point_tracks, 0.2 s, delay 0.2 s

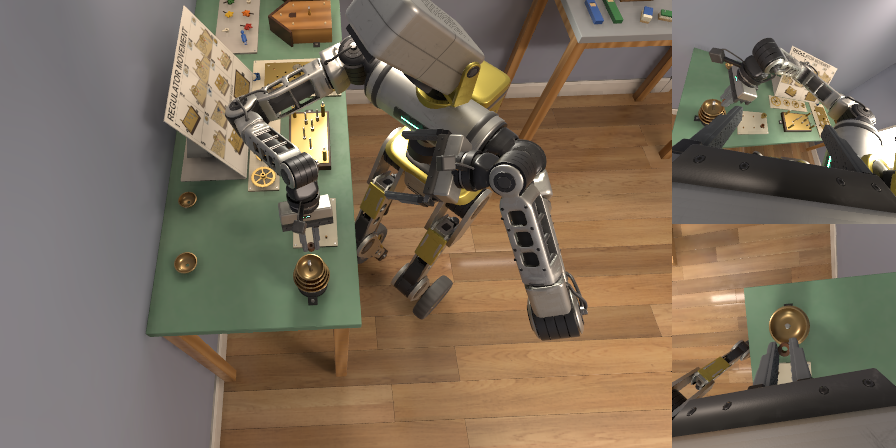R -58 47 1049, 7 73 68, -98 17 -8, 16. L 122 -111 862, -77 -15 62, 28 -95 12, 110. Base. Camera 1118, -1 -47 -88
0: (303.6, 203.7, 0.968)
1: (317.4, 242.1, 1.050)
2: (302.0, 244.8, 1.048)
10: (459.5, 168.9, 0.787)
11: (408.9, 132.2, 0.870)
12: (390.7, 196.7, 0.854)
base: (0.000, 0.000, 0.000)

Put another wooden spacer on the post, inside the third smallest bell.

0: (303.1, 215.5, 0.950)
1: (313.9, 254.9, 1.031)
2: (301.4, 256.0, 1.030)
10: (459.5, 169.1, 0.787)
11: (408.9, 132.3, 0.870)
12: (390.7, 196.8, 0.854)
